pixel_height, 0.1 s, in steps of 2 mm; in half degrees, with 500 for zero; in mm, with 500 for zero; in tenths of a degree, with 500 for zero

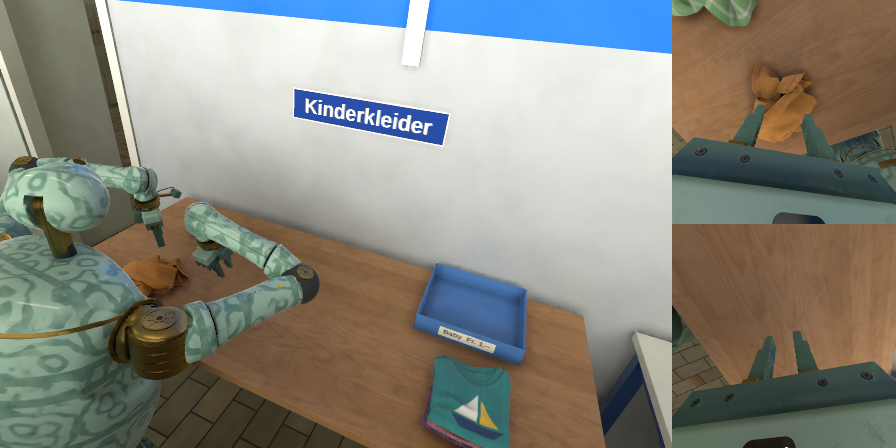R -273 681 871, 11 95 30, 44 -32 84, 26. L -516 690 1024, 5 99 11, 45 8 -89, 52. Base. Camera 1665, 3 51 86, 100 -6 0

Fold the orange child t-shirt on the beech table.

L157237484497485500500 B500500500
